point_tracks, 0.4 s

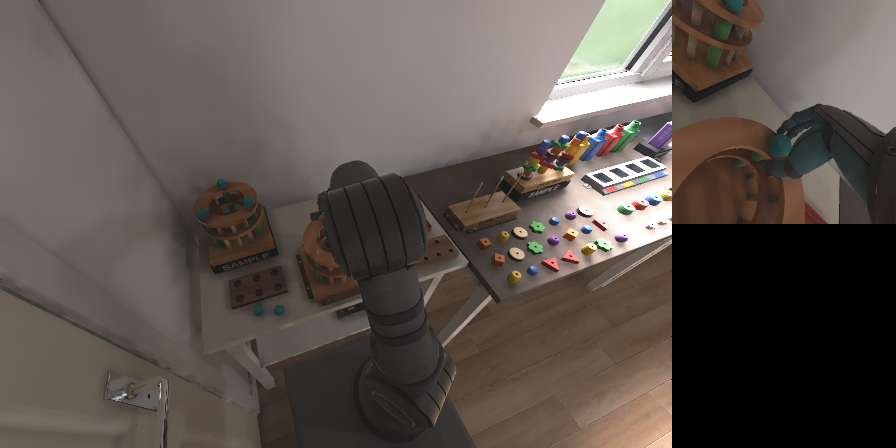R -24 -19 775, 1 66 75, -37 -69 62, 37, tips 13 14 104, 20 65 105, 5 63 105. Base. Camera 743, 0 -64 -76
0: (325.2, 183.5, 0.685)
1: (330.3, 223.2, 0.757)
2: (323.2, 209.5, 0.792)
3: (0.013, 0.014, 0.104)
4: (0.020, 0.065, 0.105)
5: (0.005, 0.063, 0.105)
base: (0.000, 0.000, 0.000)

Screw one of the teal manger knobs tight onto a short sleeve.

0: (324.9, 181.6, 0.682)
1: (336.2, 215.2, 0.771)
2: (316.0, 212.8, 0.777)
5: (0.005, 0.065, 0.106)
